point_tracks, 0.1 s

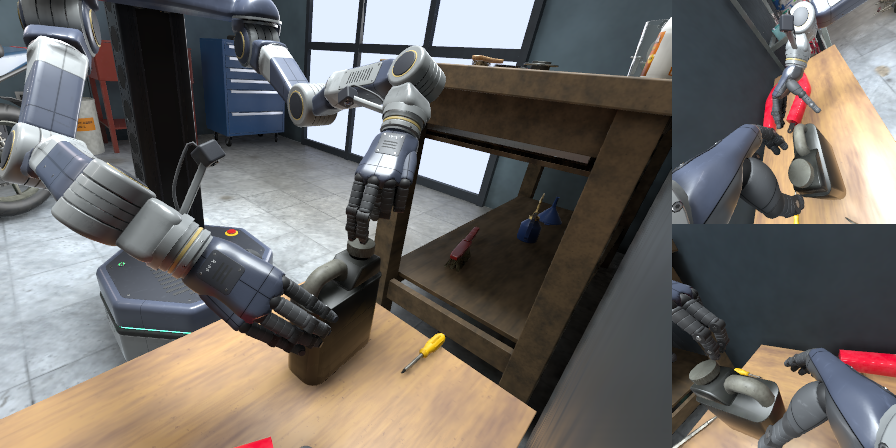R -54 97 437, 41 44 80, 74 35 -57, 96, tips 15 -12 123, 21 106 124, 4 106 125, -13 107 122, -28 104 102. L 48 -2 509, -8 90 43, 39 -37 84, 67, tips 15 -6 124, 24 -88 125, 6 -89 125, -10 -40 66, -21 -39 60. Camera 453, 8 -90 -43
0: (234.8, 265.9, 0.341)
1: (266.5, 277.3, 0.470)
2: (325.9, 319.3, 0.404)
3: (0.015, -0.012, 0.123)
4: (0.021, 0.106, 0.124)
5: (0.004, 0.106, 0.125)
6: (-0.013, 0.107, 0.122)
7: (-0.028, 0.104, 0.102)
10: (377.5, 143.7, 0.457)
11: (374.8, 212.0, 0.546)
12: (356.9, 233.0, 0.473)
13: (0.015, -0.006, 0.124)
14: (0.024, -0.088, 0.125)
15: (0.006, -0.089, 0.125)
16: (-0.010, -0.040, 0.066)
17: (-0.021, -0.039, 0.060)

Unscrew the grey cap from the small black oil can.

0: (251.6, 275.0, 0.365)
1: (277.4, 283.6, 0.494)
2: (335.2, 324.3, 0.427)
10: (377.5, 143.7, 0.457)
11: (374.8, 212.0, 0.546)
12: (356.9, 233.1, 0.472)
17: (-0.020, -0.039, 0.060)
